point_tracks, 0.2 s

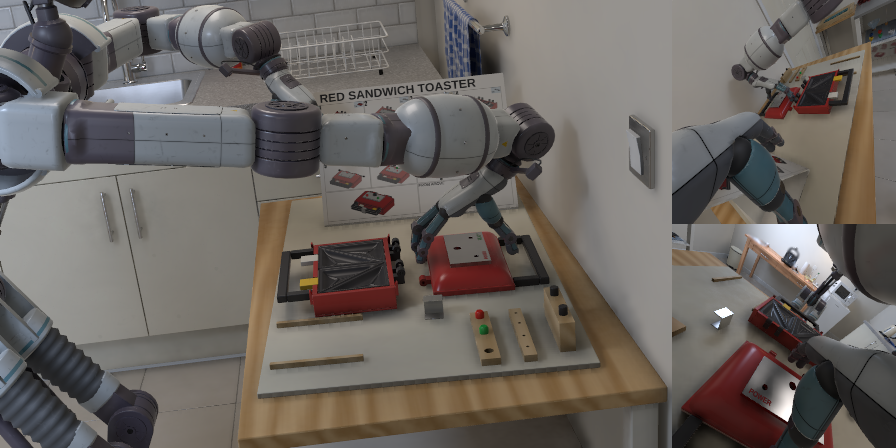R 243 55 1791, 10 91 41, -100 8 5, 119, tips 22 -27 144, 30 143 146, 6 143 147. L -78 -164 2084, 12 93 36, -73 -16 67, 115, tips 22 10 153, 30 -125 155, 6 -126 155. Base. Camera 754, -11 -93 -35
0: (462.6, 193.3, 1.742)
1: (502.6, 249.4, 1.788)
2: (428.0, 255.4, 1.795)
3: (0.022, -0.027, 0.144)
4: (0.030, 0.143, 0.146)
5: (0.006, 0.143, 0.147)
10: (291.6, 93.3, 2.041)
11: (277.7, 143.8, 2.129)
12: (321.3, 150.8, 2.038)
13: (0.022, 0.010, 0.153)
14: (0.030, -0.125, 0.155)
15: (0.006, -0.126, 0.155)
base: (0.000, 0.000, 0.000)

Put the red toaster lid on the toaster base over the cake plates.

0: (462.8, 199.3, 1.748)
1: (502.9, 255.0, 1.793)
2: (428.4, 261.2, 1.800)
10: (291.5, 93.3, 2.041)
11: (277.6, 143.8, 2.129)
12: (321.2, 150.8, 2.038)
